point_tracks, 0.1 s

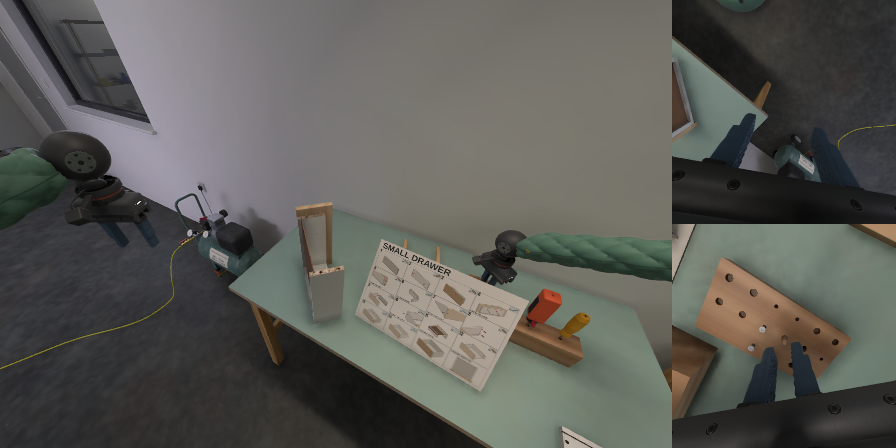R 562 226 886, 0 78 62, -26 -60 76, 17. L -468 40 557, 0 78 62, -100 0 0, 62. Base. Camera 802, 0 -78 -62
0: (498.7, 261.4, 0.811)
1: (488.6, 287.3, 0.872)
2: (481.3, 279.4, 0.900)
10: (105.9, 196.7, 0.482)
11: (119.2, 240.0, 0.557)
12: (154.0, 240.1, 0.557)
base: (0.000, 0.000, 0.000)

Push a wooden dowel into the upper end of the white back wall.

0: (498.2, 261.3, 0.811)
1: (488.1, 287.2, 0.872)
2: (480.8, 279.3, 0.900)
10: (105.9, 196.7, 0.482)
11: (119.3, 240.0, 0.557)
12: (154.0, 240.0, 0.557)
